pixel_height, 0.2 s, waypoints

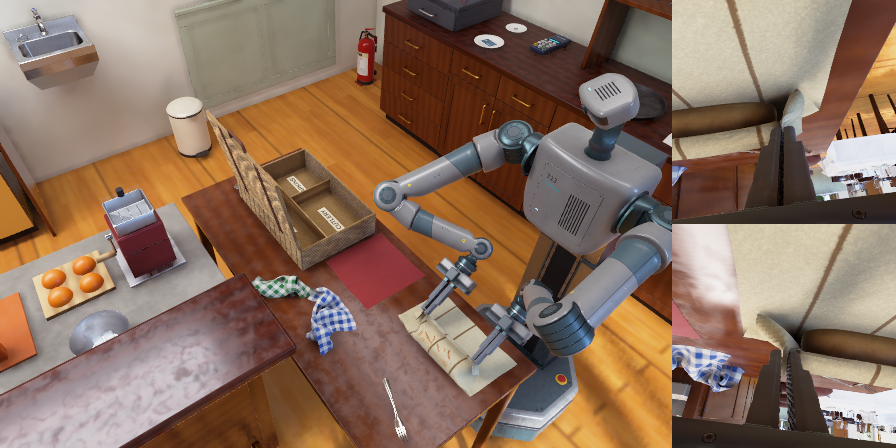R 279 1340 924, -65 62 -45, 58 1 -82, 7. L 402 1337 741, -63 63 -45, 58 -1 -82, 2. Base. Camera 1403, -1 71 70, 100 1 0

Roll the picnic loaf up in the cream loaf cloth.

R426309055500500499497 L476360057500500500498 B500500500
